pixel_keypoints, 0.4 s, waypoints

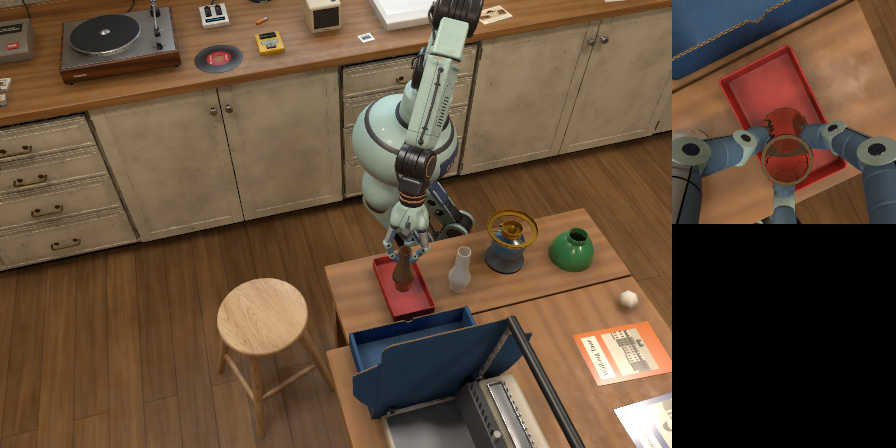R 172 76 1537, -3 86 51, -74 -36 56, 28, tips 0 -21 146, 21 12 146, -18 11 146. Base. Camera 2130, -3 -66 -75

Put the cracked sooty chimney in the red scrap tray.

R573486505574552507562544502t500512495i485490492m514492493 B500500500
